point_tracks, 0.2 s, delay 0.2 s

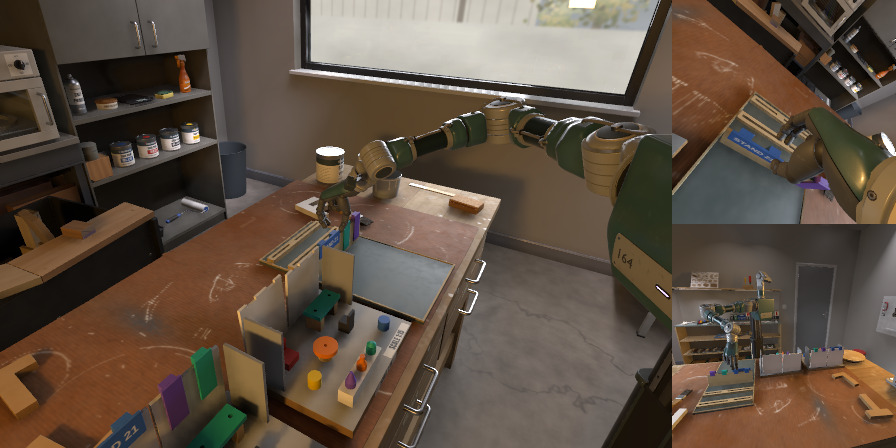R -6 1 1073, -3 87 48, -87 -26 42, 30, tips 15 24 124, 24 69 126, 6 69 125, -10 40 66, -21 39 59. Base. Camera 656, 2 -87 -49
0: (334.0, 181.7, 1.015)
1: (341.2, 225.9, 1.062)
2: (324.7, 221.0, 1.083)
3: (0.015, 0.024, 0.124)
4: (0.024, 0.069, 0.126)
5: (0.006, 0.069, 0.125)
6: (-0.010, 0.040, 0.066)
7: (-0.021, 0.039, 0.059)
base: (0.000, 0.000, 0.000)

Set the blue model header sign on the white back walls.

0: (333.8, 190.6, 1.026)
1: (341.0, 234.0, 1.073)
2: (324.7, 229.0, 1.094)
5: (0.007, 0.069, 0.125)
